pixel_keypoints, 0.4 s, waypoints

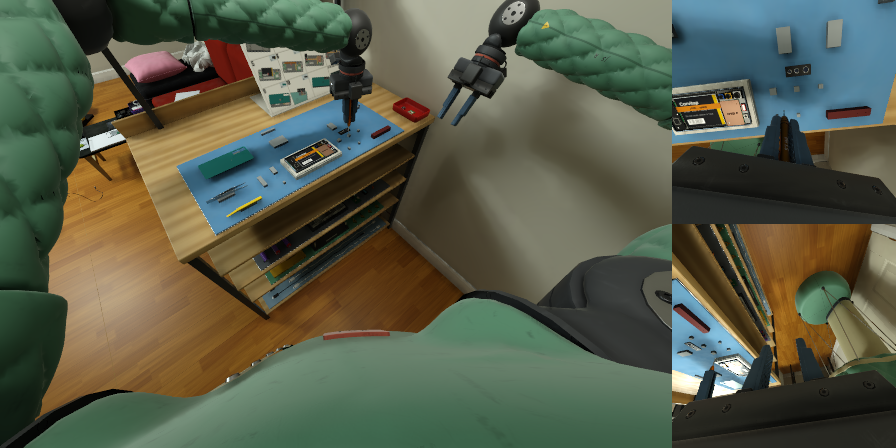R 305 -287 603, -39 74 55, 62 65 -44, 34. L 42 -334 701, 0 55 84, 95 -27 17, 12. Base. Camera 504, 0 -55 -83

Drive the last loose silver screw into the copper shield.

R644265502603333500620346501 L499282482501344487497348482 B500500500
